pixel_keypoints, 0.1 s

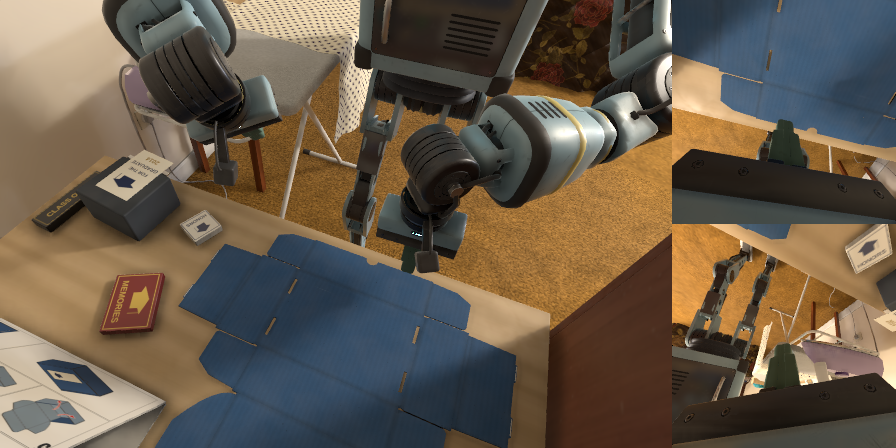R -124 -143 568, 8 0 100, -96 28 8, 0. L 116 63 584, -1 63 78, -94 -28 22, 0. Base. Camera 565, 4 -63 -78

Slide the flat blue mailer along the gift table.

R392352454432370461417380464 L587533462563602461576608461 B500500500
